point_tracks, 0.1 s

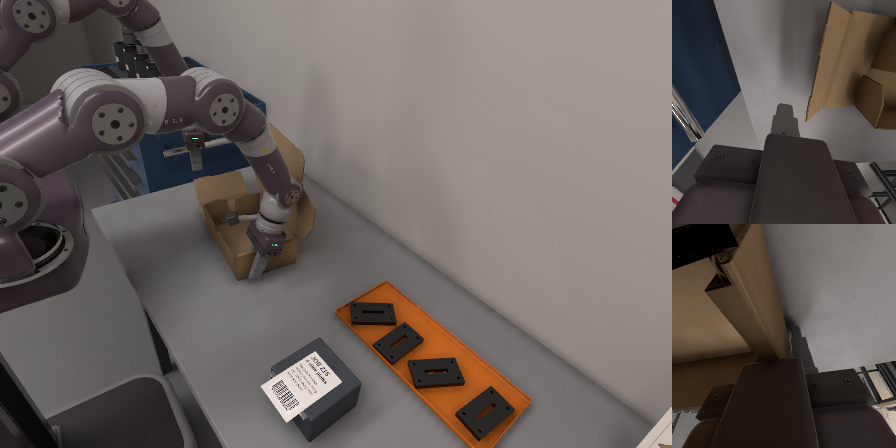R -201 111 945, -38 84 39, 52 54 -66, 23. L -410 -172 1151, -8 80 59, 41 57 -71, 0. Base. Camera 683, 9 -80 -59
0: (267.4, 227.3, 0.898)
1: (248.6, 263.3, 0.959)
2: (255.3, 274.3, 0.931)
10: (190.6, 126.0, 1.080)
11: (196.6, 166.3, 1.143)
12: (195.5, 163.1, 1.158)
base: (0.000, 0.000, 0.000)

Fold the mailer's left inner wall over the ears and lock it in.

0: (268.1, 231.6, 0.906)
1: (247.2, 266.9, 0.964)
2: (253.9, 278.2, 0.934)
10: (192.6, 140.9, 1.106)
11: (198.5, 179.3, 1.170)
12: (196.8, 176.1, 1.184)
